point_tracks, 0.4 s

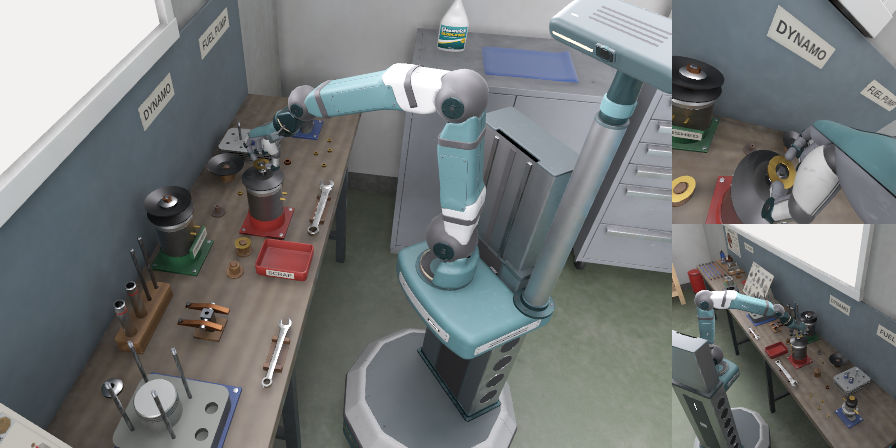R -187 -147 1315, -12 80 58, -75 -46 48, 22, tips 17 21 107, 17 71 108, 6 45 64. Base. Camera 986, 1 -73 -68
0: (262.5, 121.1, 1.245)
1: (266.4, 168.1, 1.305)
2: (255.0, 161.4, 1.325)
3: (0.017, 0.021, 0.107)
4: (0.017, 0.071, 0.108)
5: (0.006, 0.045, 0.064)
base: (0.000, 0.000, 0.000)

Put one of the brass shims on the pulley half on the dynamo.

0: (262.9, 127.6, 1.257)
1: (265.0, 172.5, 1.322)
2: (257.9, 168.3, 1.334)
3: (0.017, 0.026, 0.105)
4: (0.018, 0.066, 0.107)
5: (0.006, 0.045, 0.063)
